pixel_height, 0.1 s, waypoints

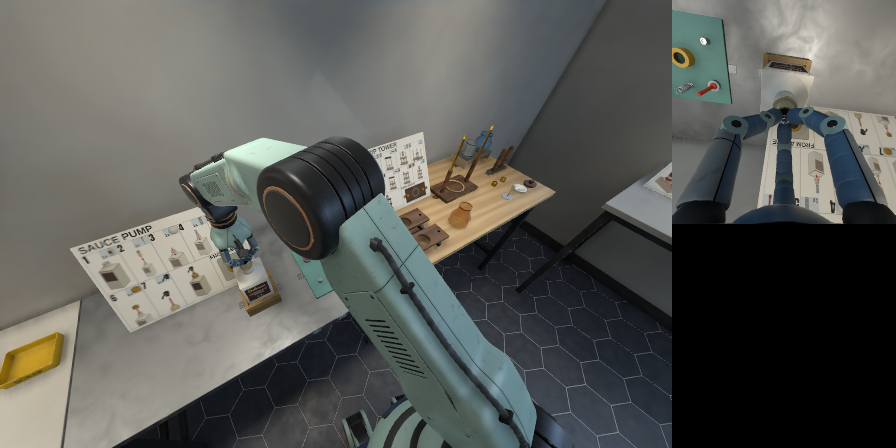R -258 564 390, 1 100 -1, -99 1 -13, 8, tips 0 -11 147, 11 6 146, -10 6 146. Base. Camera 794, 0 74 67, 100 0 0

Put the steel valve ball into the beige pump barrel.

R242257227501499500492t500505498i495497497m505497497 B500500500
